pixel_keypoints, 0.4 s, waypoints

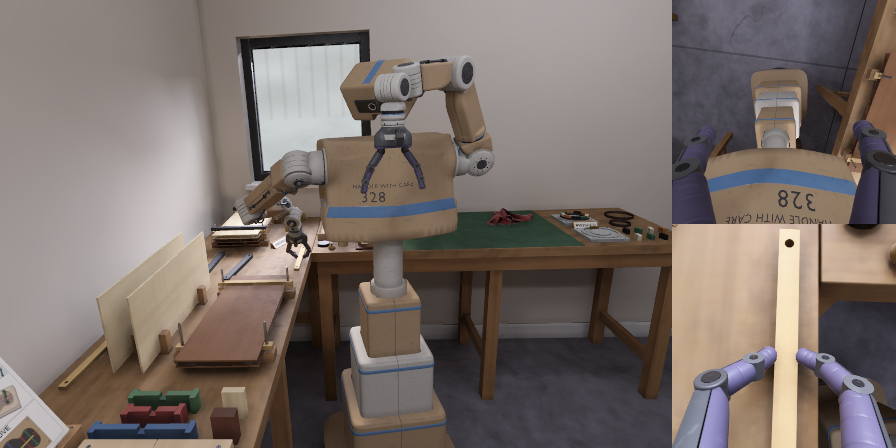R -160 141 1869, 6 71 71, 100 -2 -6, 16, tips 0 -14 146, 0 18 146. L 144 -96 1067, 5 96 29, -99 8 -10, 126, tips 0 75 146, 0 -74 147. Base. Camera 688, -5 -96 -29

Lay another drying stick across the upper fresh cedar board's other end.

R459504494460533493465533494t500509495i500482493 L555370500527445500584439500 B500500500
